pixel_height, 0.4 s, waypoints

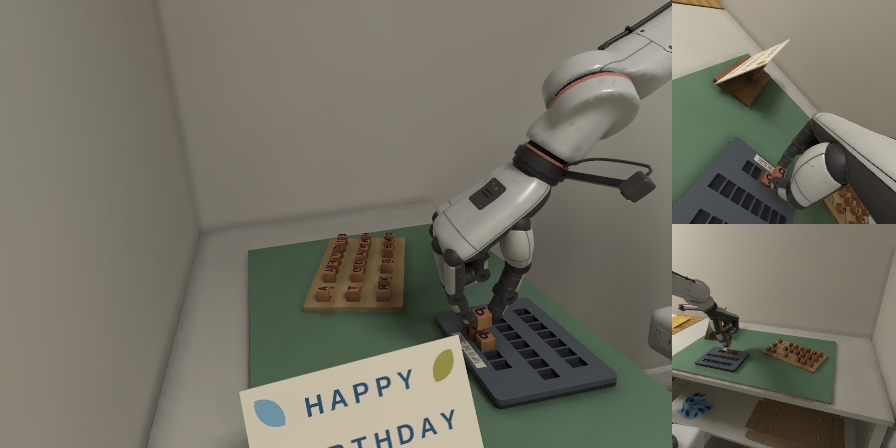R 163 344 573, 5 98 20, -99 8 -14, 5, tips 21 46 176, 22 82 178, 9 63 89, -14 60 80, -31 59 72. Base. Camera 431, -3 34 94, 100 9 0

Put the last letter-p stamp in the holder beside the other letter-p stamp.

R492322079501497498495t502520494i503481493m500499500r500500500l501500500
